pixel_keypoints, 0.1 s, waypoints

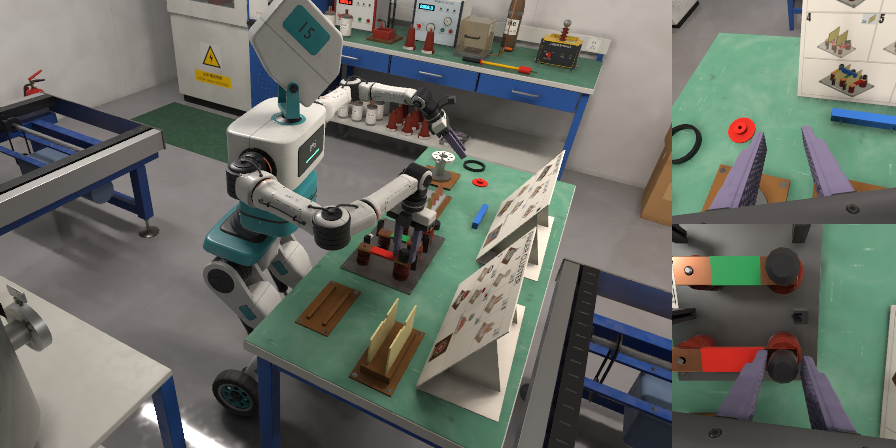R 199 89 1448, -6 83 56, 80 37 -47, 41. L 471 -268 1854, 64 69 33, -16 54 -82, 44. Base. Camera 938, 6 -83 -56

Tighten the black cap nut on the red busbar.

R573493500556544489577544511 L606355499625397500624386500 B500500500
